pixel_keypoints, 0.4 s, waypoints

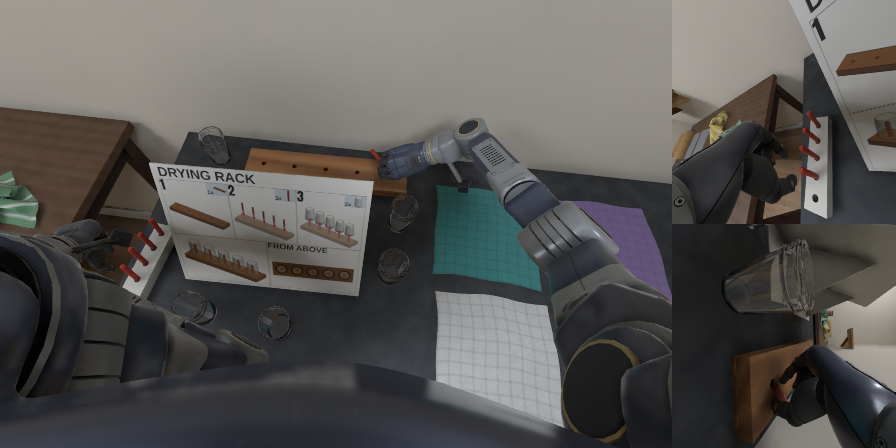R 141 -150 829, -30 -15 94, -87 44 -21, 12, tips 15 27 125, 15 66 125, 6 44 74, -10 40 66, -22 39 59. L -453 67 605, -12 52 85, 42 80 -43, 14, tips 15 -27 124, 15 -68 126, 6 -44 74, -10 -40 66, -21 -39 60. Base. Head 6 64. Camera 725, 0 -43 -90

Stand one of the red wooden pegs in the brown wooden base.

R574415501554414500546419502t501503500i501491500m500500500r500500500l500500500 L237502500275557503273540498t500501500i500499500m500500499r500500500l500500500 B500500500 E500500
